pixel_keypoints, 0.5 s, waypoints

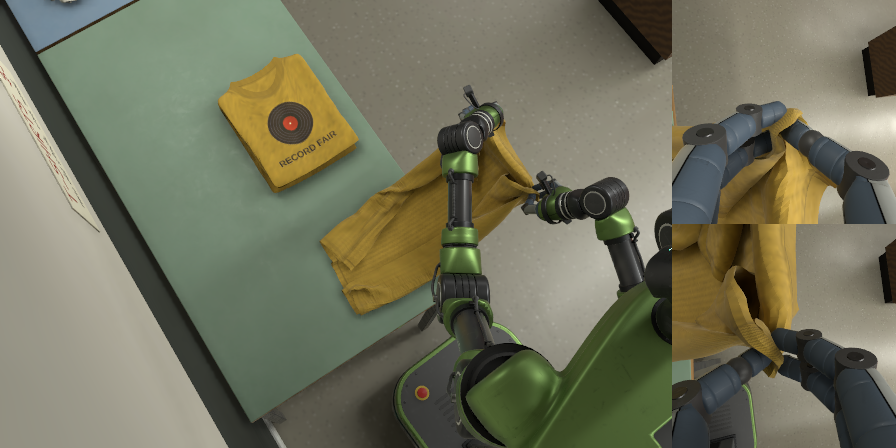R 474 -74 1697, -6 -28 96, 81 -58 -11, 0, tips 0 -17 143, 12 -1 144, -12 1 145. L 341 -272 1759, 5 -29 96, 90 -40 -17, 0, tips 0 5 144, 12 -7 147, -12 -10 145. Base. Camera 2715, -1 -29 -96

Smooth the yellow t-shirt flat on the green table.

R715474498693459498703449498t500517493i500487493m500486492 L643344498640331498632336499t500478488i500521489m500514494 B499481500
